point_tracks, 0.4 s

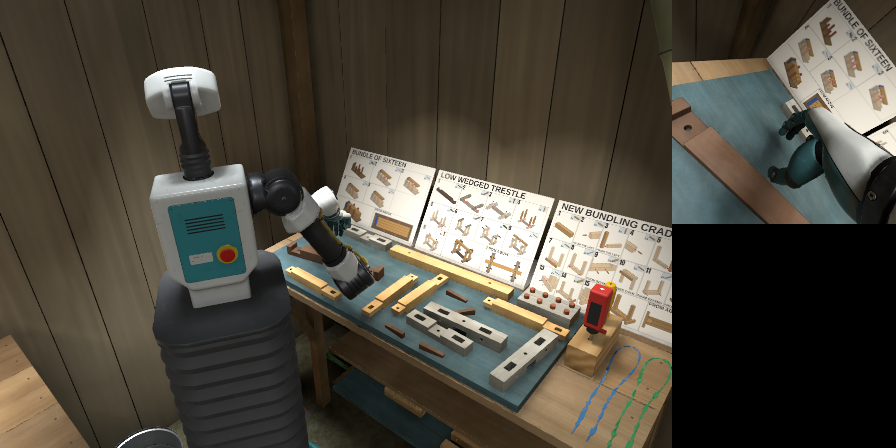R -2 47 1755, 7 88 47, 32 -46 83, 52, tips 15 13 124, 23 80 125, 6 80 125, -10 40 66, -21 39 60. Base. Camera 960, -7 -88 -47
0: (332.0, 205.8, 1.699)
1: (331.1, 241.3, 1.725)
2: (337.7, 231.4, 1.785)
3: (0.015, 0.013, 0.124)
4: (0.023, 0.080, 0.125)
5: (0.006, 0.080, 0.125)
6: (-0.010, 0.040, 0.066)
7: (-0.021, 0.039, 0.060)
base: (0.000, 0.000, 0.000)

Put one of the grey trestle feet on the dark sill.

0: (333.2, 206.0, 1.693)
1: (332.2, 241.6, 1.720)
2: (338.8, 231.7, 1.780)
5: (0.006, 0.081, 0.125)
7: (-0.021, 0.039, 0.059)
base: (-0.060, -0.023, -0.095)
